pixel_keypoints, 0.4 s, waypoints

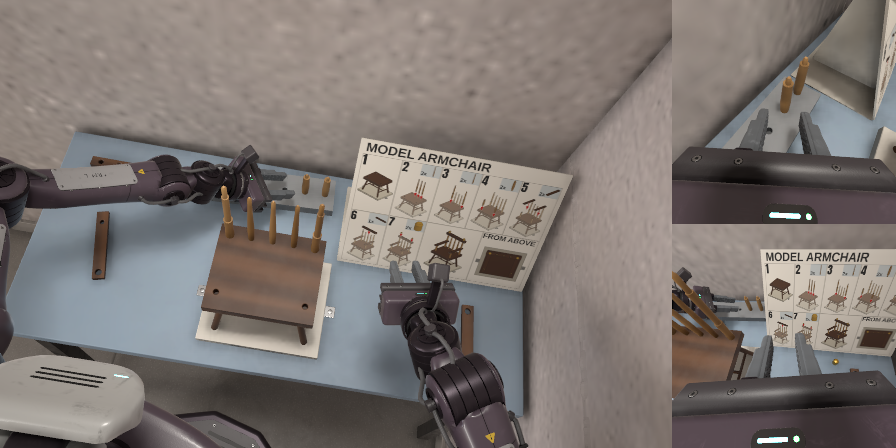R 114 75 956, -9 -47 88, 99 1 11, 26. L -113 -84 1266, 69 -2 72, 40 84 -36, 37. Base. Camera 1191, 10 -44 -89

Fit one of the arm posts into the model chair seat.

R584632500554566500581566500 L430439532477455530467424529 B500500500
